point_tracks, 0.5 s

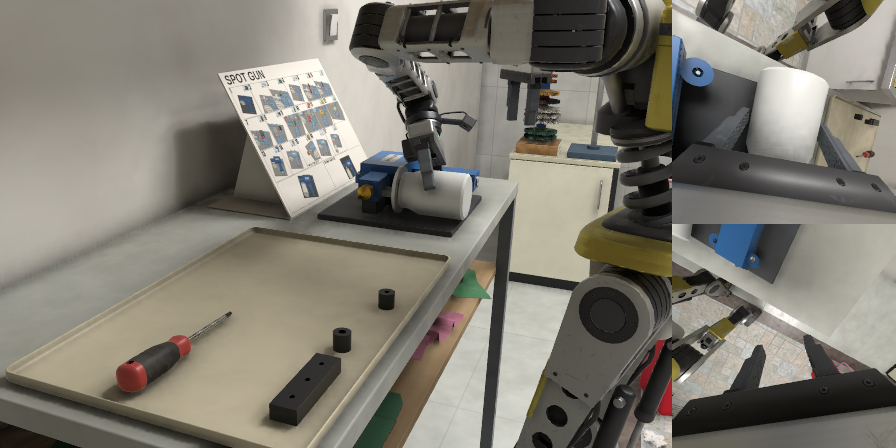R 381 -220 1387, -1 95 31, -32 -30 90, 54. L 181 -58 1237, 10 94 -34, -33 -29 -90, 93. Base. Camera 391, 1 -95 -31
0: (525.6, 56.2, 1.350)
1: (530.4, 118.9, 1.354)
2: (509.9, 113.3, 1.421)
10: (424.3, 133.5, 1.277)
11: (427.5, 181.1, 1.186)
12: (439.5, 201.5, 1.288)
base: (0.000, 0.000, 0.000)

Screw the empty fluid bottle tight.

0: (525.6, 56.2, 1.350)
1: (530.3, 118.8, 1.354)
2: (509.9, 113.3, 1.420)
10: (412.4, 131.2, 1.205)
11: (424.4, 203.6, 1.189)
12: (441.4, 182.0, 1.283)
